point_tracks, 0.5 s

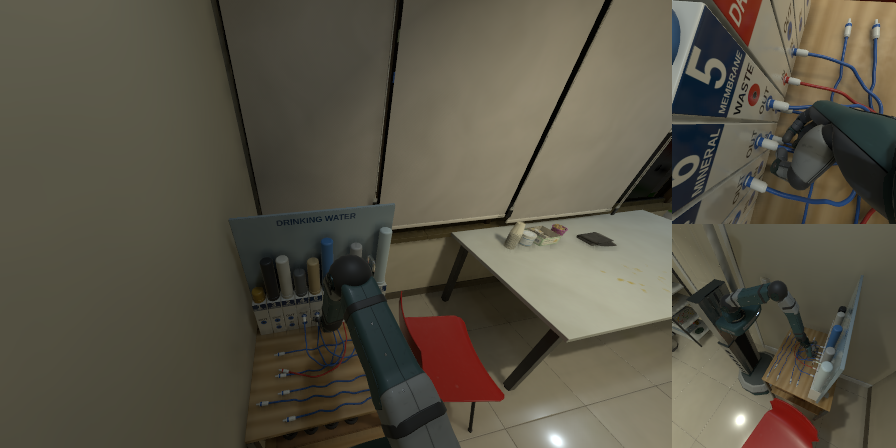R -82 430 986, -70 21 68, 65 57 50, 3, tips 17 35 106, 18 62 108, 7 43 73. Camera 1775, 0 -84 -54
0: (335.6, 323.1, 0.905)
1: (314.6, 319.7, 0.981)
2: (318.2, 321.5, 0.992)
3: (0.017, 0.035, 0.106)
4: (0.018, 0.062, 0.108)
5: (0.007, 0.043, 0.073)

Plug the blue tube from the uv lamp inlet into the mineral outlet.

0: (337.6, 319.9, 0.869)
1: (314.9, 318.3, 0.940)
2: (318.7, 319.6, 0.952)
3: (0.018, 0.035, 0.106)
4: (0.018, 0.060, 0.108)
5: (0.006, 0.044, 0.075)
